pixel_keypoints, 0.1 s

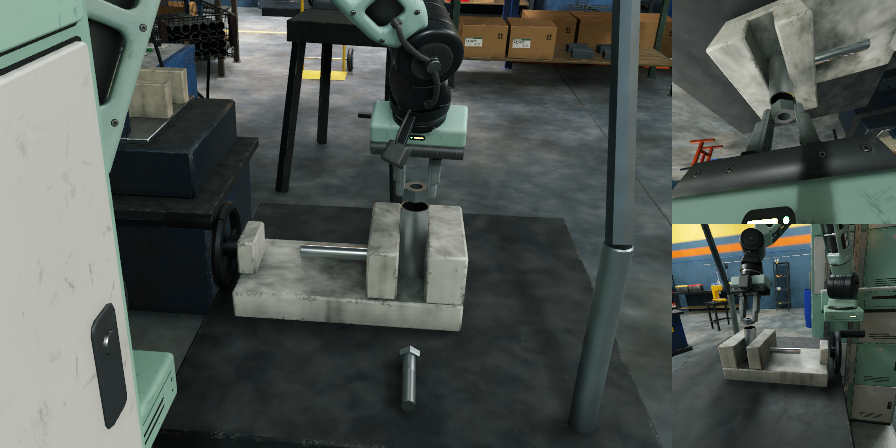R 104 -49 925, 5 65 76, -99 -8 14, 29. Camera 525, 1 -90 -43

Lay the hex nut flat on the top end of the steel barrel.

R581342503593448504563445503
